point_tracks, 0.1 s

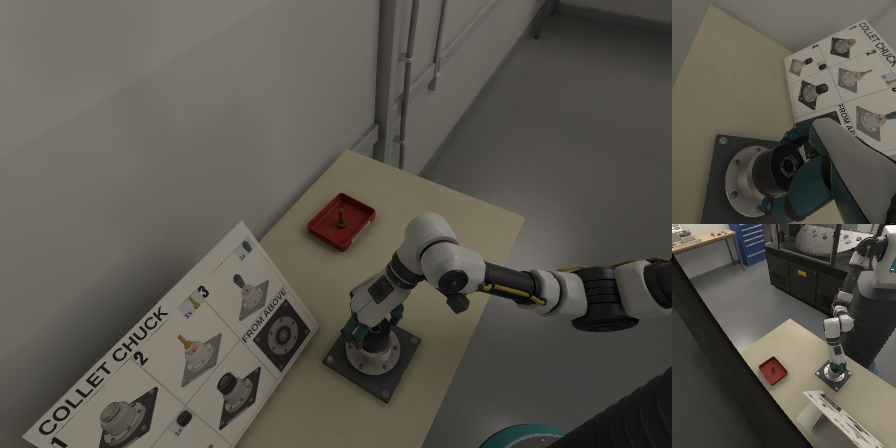R 74 201 766, 4 64 77, -88 39 -28, 66, tips 15 6 124, 24 87 125, 6 87 125, -10 40 66, -21 39 59. Base. Camera 815, -3 -65 -76
0: (377.3, 298.2, 0.674)
1: (393.6, 319.1, 0.778)
2: (354.6, 340.2, 0.754)
3: (0.015, 0.006, 0.124)
4: (0.024, 0.087, 0.125)
5: (0.006, 0.087, 0.125)
6: (-0.010, 0.040, 0.066)
7: (-0.021, 0.039, 0.059)
base: (0.000, 0.000, 0.000)

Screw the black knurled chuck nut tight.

0: (377.0, 297.1, 0.674)
1: (384.7, 311.4, 0.789)
2: (362.7, 348.1, 0.743)
3: (0.016, 0.006, 0.124)
5: (0.006, 0.088, 0.125)
7: (-0.021, 0.038, 0.059)
